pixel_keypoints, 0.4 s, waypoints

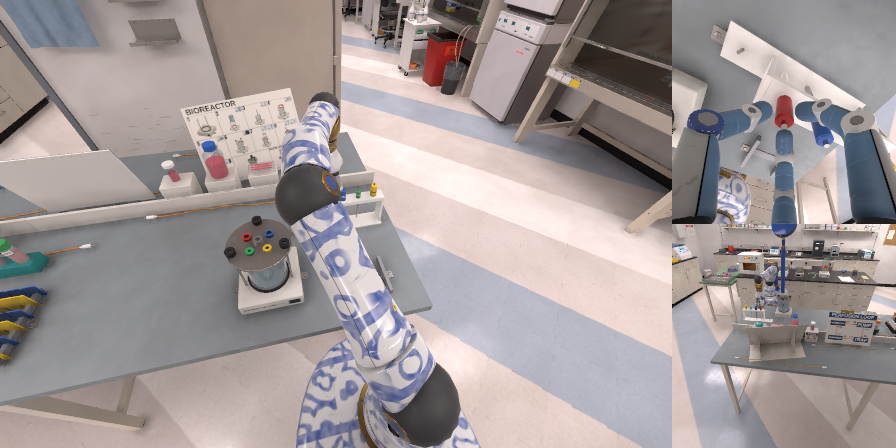R -27 -100 802, 0 68 74, 98 -16 15, 25, tips 0 -21 146, 18 11 145, -17 11 145. Base. Head -12 48. Camera 689, 0 -67 -74

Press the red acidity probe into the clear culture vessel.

R489405513482456511498452512t500498501i502501501m497501501
